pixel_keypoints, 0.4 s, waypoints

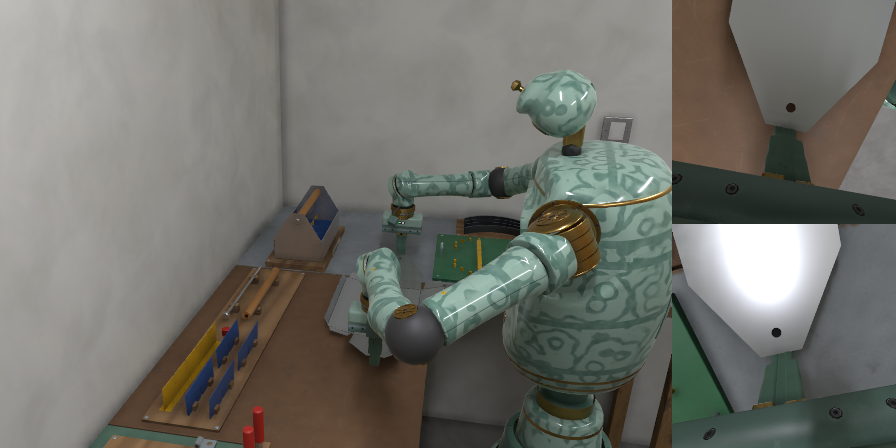R 189 86 1848, -1 93 38, -98 -8 18, 0. L 82 285 1335, -1 93 37, 98 8 -17, 0. Base. Camera 786, 1 -93 -37

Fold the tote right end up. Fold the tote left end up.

R565477489567535488560534488 L541604503545680503533678503 B500500500
